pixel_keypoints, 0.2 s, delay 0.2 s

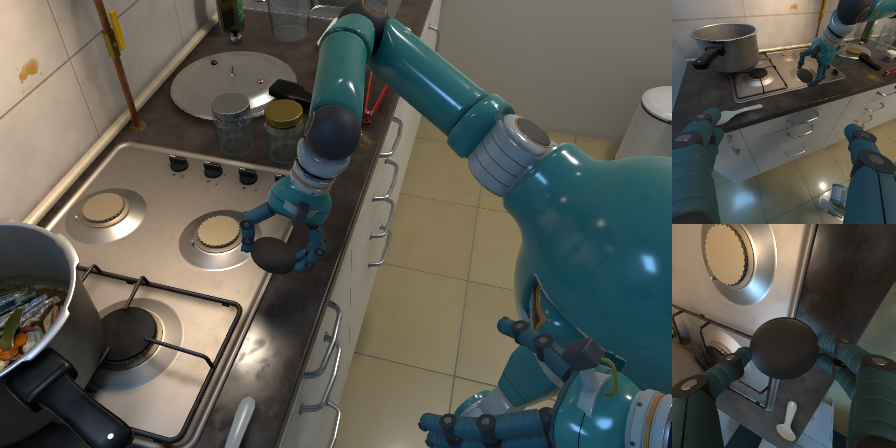R -95 43 867, -39 69 61, 92 29 26, 68, tips 0 -43 145, 12 42 147, -12 42 147. L 140 151 556, -70 -7 71, 62 -55 56, 126, tips 0 75 145, 12 -74 147, -12 -74 147. Camera 743, 0 -69 -72

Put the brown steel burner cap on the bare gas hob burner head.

R413405543376484550421499539t500511499i500491499m500491499 L764782500672654500601809500
